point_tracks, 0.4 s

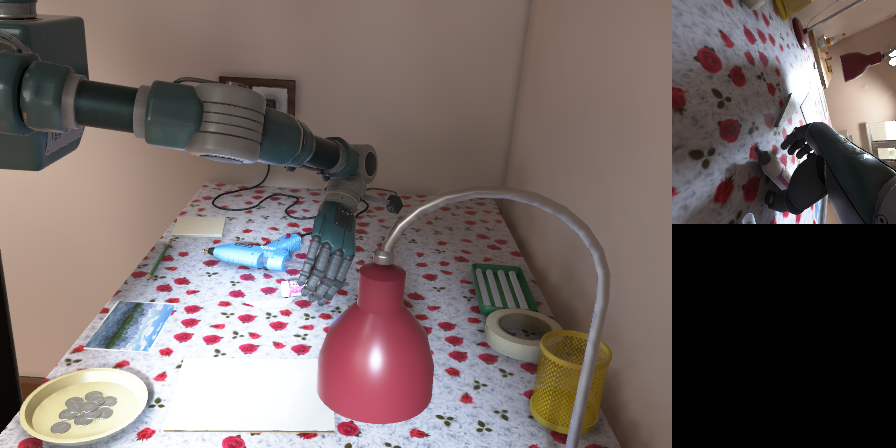R -33 103 1094, -50 84 21, 22 36 -91, 62, tips 15 7 124, 21 85 125, 4 85 126, -13 85 121, -27 86 109. Camera 1249, 4 -93 -36
0: (351.3, 224.3, 1.069)
1: (310.5, 274.5, 1.131)
2: (320.0, 296.5, 1.057)
3: (0.015, 0.007, 0.124)
4: (0.021, 0.085, 0.125)
5: (0.004, 0.085, 0.126)
6: (-0.013, 0.085, 0.121)
7: (-0.027, 0.086, 0.109)

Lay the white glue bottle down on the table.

0: (354.8, 216.3, 1.065)
1: (313.8, 267.3, 1.127)
2: (323.3, 288.3, 1.054)
3: (0.015, 0.009, 0.124)
7: (-0.027, 0.087, 0.109)
